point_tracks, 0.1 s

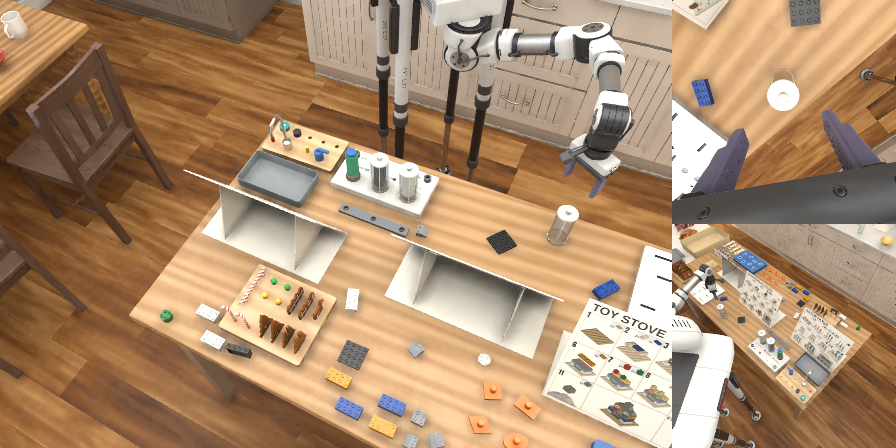R 622 -106 1398, 7 56 83, -53 -68 50, 74. Base. Camera 2249, -8 -56 -82
0: (595.3, 149.7, 1.298)
1: (594.3, 193.4, 1.374)
2: (566.2, 169.5, 1.421)
base: (0.000, 0.000, 0.000)

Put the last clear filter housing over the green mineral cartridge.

0: (591.0, 162.4, 1.339)
1: (590.2, 204.1, 1.414)
2: (563.1, 180.6, 1.461)
